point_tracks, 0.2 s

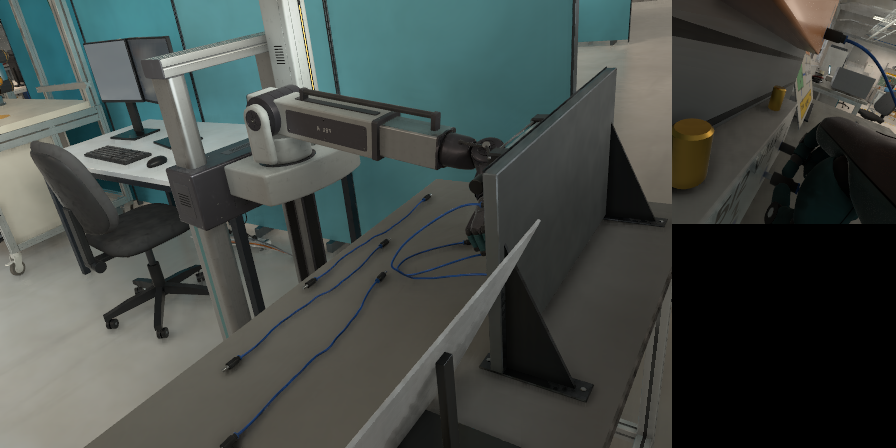R 323 73 1006, 31 95 -2, -60 18 -78, 0, tips 18 36 104, 19 57 103, 7 33 73, -8 29 66, -17 31 59. Base. Camera 592, -15 -90 -42
0: (488.3, 200.8, 1.009)
1: (510.8, 260.9, 1.014)
2: (507.1, 263.4, 0.998)
3: (0.018, 0.036, 0.104)
4: (0.019, 0.057, 0.103)
5: (0.007, 0.033, 0.073)
6: (-0.008, 0.029, 0.066)
7: (-0.017, 0.031, 0.059)
base: (0.000, 0.000, 0.000)

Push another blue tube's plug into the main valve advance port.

0: (490.3, 201.0, 1.006)
1: (512.8, 261.2, 1.011)
2: (509.1, 263.8, 0.996)
3: (0.020, 0.053, 0.093)
4: (0.023, 0.040, 0.091)
5: (0.007, 0.033, 0.072)
6: (-0.009, 0.029, 0.064)
7: (-0.016, 0.031, 0.058)
